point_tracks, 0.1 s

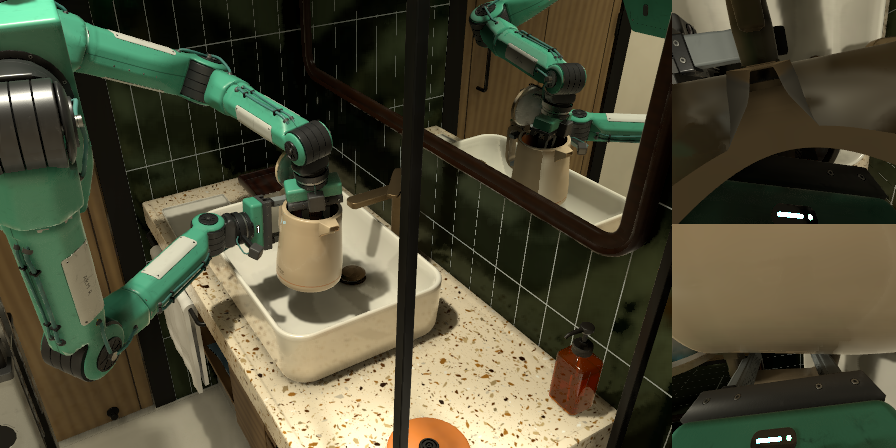R -86 -20 1415, 85 -21 48, -2 91 42, 69. L -39 10 1340, 6 79 61, 98 -17 12, 27. Base. Camera 1746, -3 -85 -52
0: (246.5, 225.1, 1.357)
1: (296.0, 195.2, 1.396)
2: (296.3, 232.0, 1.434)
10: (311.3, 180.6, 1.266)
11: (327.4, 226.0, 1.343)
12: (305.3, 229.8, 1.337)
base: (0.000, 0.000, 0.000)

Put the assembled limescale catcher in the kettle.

0: (246.0, 224.3, 1.356)
1: (295.3, 192.4, 1.395)
2: (296.4, 233.1, 1.433)
10: (310.9, 180.6, 1.266)
11: (325.2, 226.4, 1.342)
12: (307.0, 229.6, 1.337)
